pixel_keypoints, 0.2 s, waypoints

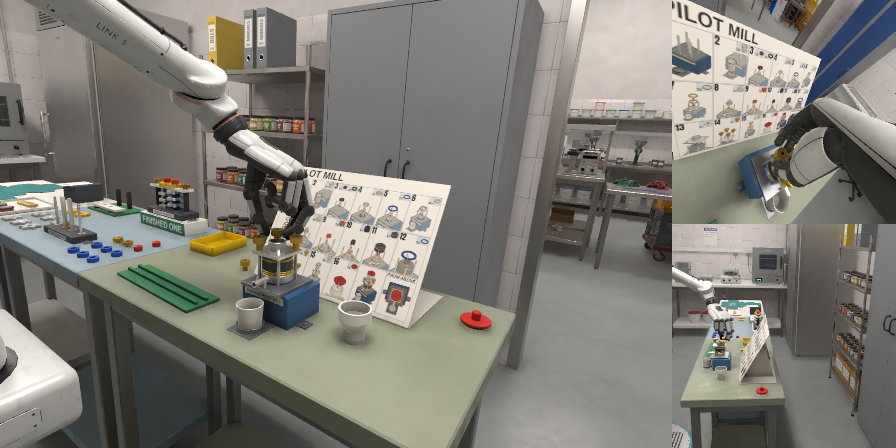R -117 8 764, -4 97 25, 99 2 11, 25, tips 20 43 177, 34 90 179, 9 89 178, -14 59 85, -31 57 77. Base. Camera 371, 5 -97 -25

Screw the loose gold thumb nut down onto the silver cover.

R442409498427500496454501499t501497500i500504500m500504500r500499507l501499506 B500500500
